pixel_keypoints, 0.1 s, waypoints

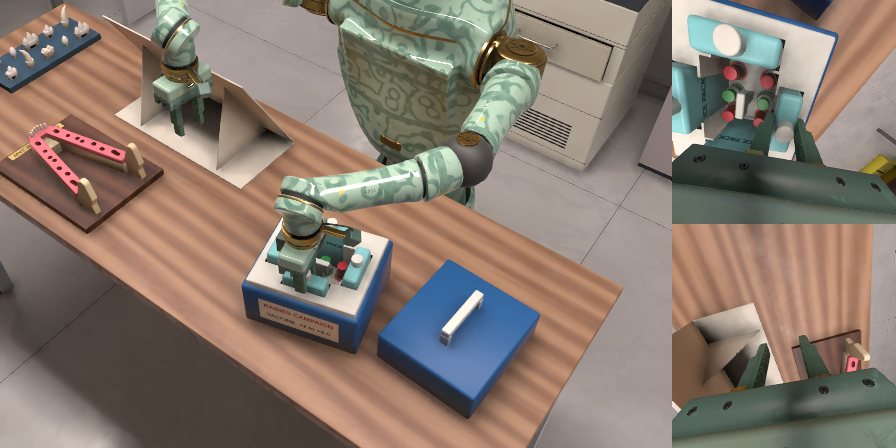R -297 -203 1502, -3 68 73, -64 55 -54, 42. L -56 99 1343, -1 65 76, -36 70 -61, 28. Base. Camera 1215, 0 -66 -75

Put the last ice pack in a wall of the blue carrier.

R346275500 L466518500461600497474563504 B500500500
